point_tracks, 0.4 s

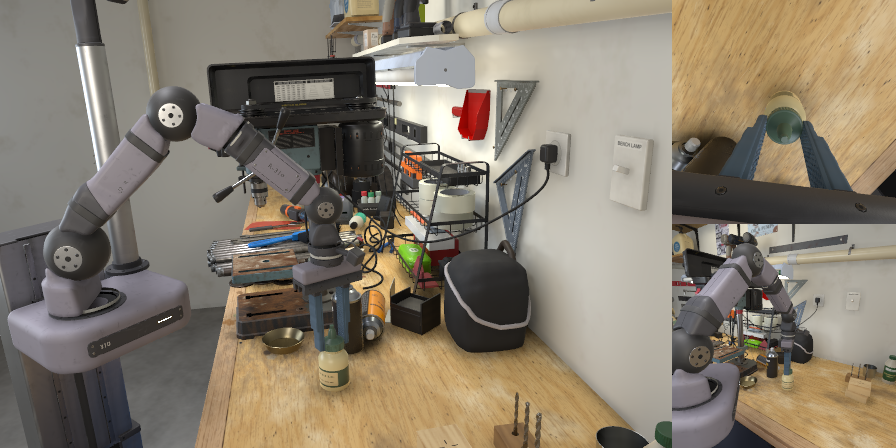R -8 230 1042, 5 96 26, -85 18 -50, 44. Camera 1497, -5 -96 -27
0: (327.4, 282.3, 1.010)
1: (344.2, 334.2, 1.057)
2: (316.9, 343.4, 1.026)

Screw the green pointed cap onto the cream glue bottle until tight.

0: (327.6, 284.4, 1.011)
1: (342.2, 336.7, 1.056)
2: (319.3, 344.6, 1.030)
